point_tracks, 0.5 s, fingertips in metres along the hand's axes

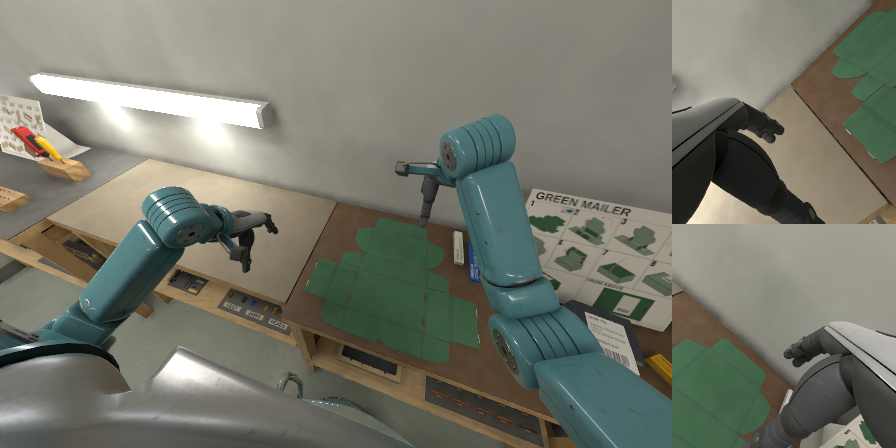R 204 -45 513, 0 68 73, 32 -69 65, 96, tips 15 -12 123, 21 106 124, 4 106 125. L -179 55 530, 0 68 73, -32 69 -65, 96, tips 15 12 123, 21 -106 124, 4 -106 125. Base. Head 19 47. Camera 642, 0 -68 -73
0: (442.5, 156.1, 0.425)
1: (422.4, 220.7, 0.475)
2: (425.8, 188.5, 0.551)
3 thumb: (0.015, -0.012, 0.123)
4 index: (0.021, 0.106, 0.124)
5 middle: (0.004, 0.106, 0.125)
10: (244.6, 209.3, 0.442)
11: (245.2, 266.2, 0.492)
12: (271.9, 228.9, 0.567)
13 thumb: (0.015, 0.012, 0.123)
14 index: (0.021, -0.106, 0.124)
15 middle: (0.004, -0.106, 0.125)
base: (0.000, 0.000, 0.000)
head: (0.330, 0.818)

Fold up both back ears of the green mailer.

0: (434.8, 175.5, 0.459)
1: (416.7, 234.0, 0.508)
2: (420.6, 201.9, 0.584)
10: (251.4, 224.3, 0.479)
11: (251.3, 276.1, 0.528)
12: (275.7, 240.0, 0.604)
